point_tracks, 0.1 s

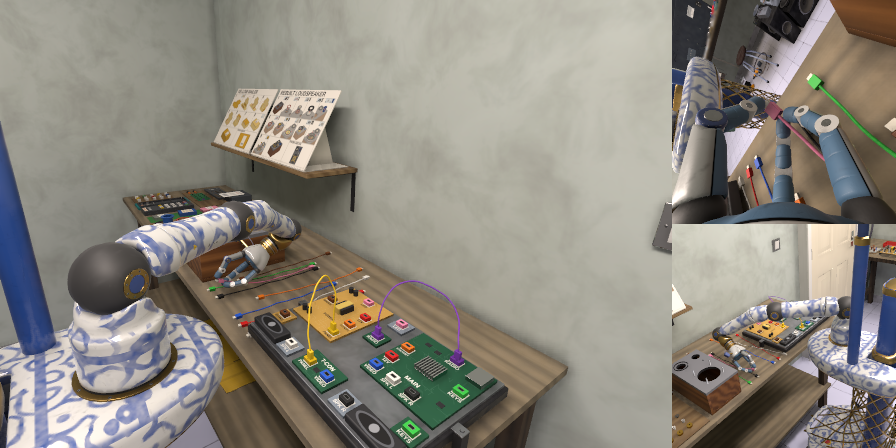R -330 172 1139, -73 61 -30, 37 72 59, 16, tips 0 -33 148, 7 4 146, -7 3 146. Base. Camera 588, 2 -94 -33
0: (256.6, 254.9, 1.174)
1: (221.7, 276.6, 1.128)
2: (228.2, 284.3, 1.149)
3: (0.000, -0.033, 0.148)
4: (0.007, 0.004, 0.146)
5: (-0.007, 0.003, 0.146)
base: (0.000, 0.000, 0.000)

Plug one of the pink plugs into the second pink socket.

0: (256.7, 254.9, 1.174)
1: (222.3, 277.2, 1.130)
2: (227.8, 283.7, 1.148)
3: (0.000, -0.027, 0.151)
4: (0.005, 0.003, 0.146)
5: (-0.005, 0.003, 0.146)
